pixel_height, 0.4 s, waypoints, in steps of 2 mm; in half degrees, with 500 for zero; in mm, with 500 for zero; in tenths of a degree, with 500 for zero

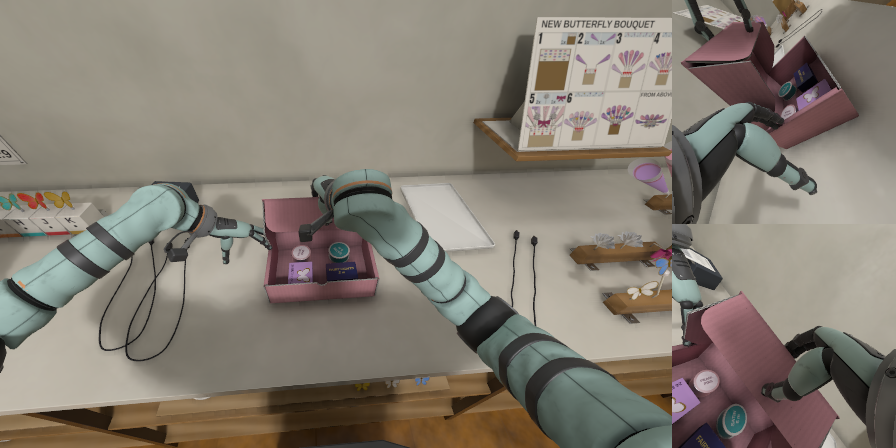R -24 344 394, -11 94 32, -32 -34 88, 45, tips 13 11 105, 17 70 106, 3 68 105. L -199 464 376, 6 100 3, -91 6 -41, 81, tips 13 10 103, 18 -89 104, 3 -90 105. Base. Camera 1368, 1 70 71, 100 -1 0

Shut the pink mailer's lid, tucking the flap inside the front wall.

R322223503515500506499t500500500i501497500m500500500 L248254448498499503500t500500500i500500500m499498501 B500500500
